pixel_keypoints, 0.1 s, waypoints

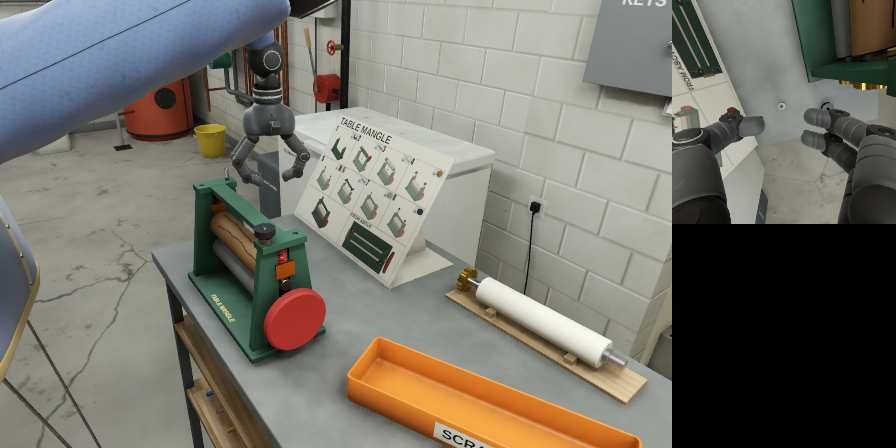R -144 -98 1076, -2 89 46, -97 10 -23, 44, tips 0 -34 159, 15 32 161, -15 32 160. Camera 581, 2 -89 -45

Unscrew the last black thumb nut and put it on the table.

R432329437450414430418411449t500499501i500500500m500500500
